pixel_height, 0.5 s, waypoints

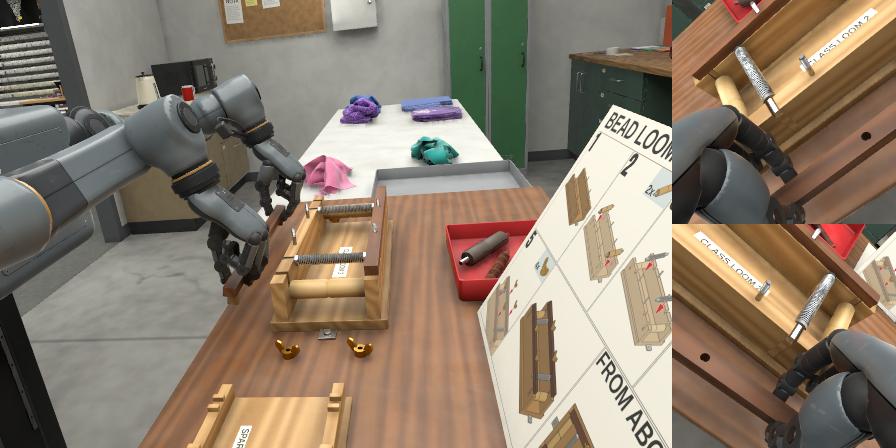R -177 305 669, -28 96 2, 96 28 -10, 2, tips 17 36 123, 25 66 124, 6 44 68, -13 41 59. L -145 305 951, -27 96 3, -96 -27 11, 5, tips 17 -31 123, 25 -61 124, 6 -44 64, -13 -42 57. Camera 370, -4 34 94, 99 10 0

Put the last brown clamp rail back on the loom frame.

R234269074500500500498t501511497i499489497m500500497r500502497 L278205073499500501495t501490497i499511496m500500499r500500500
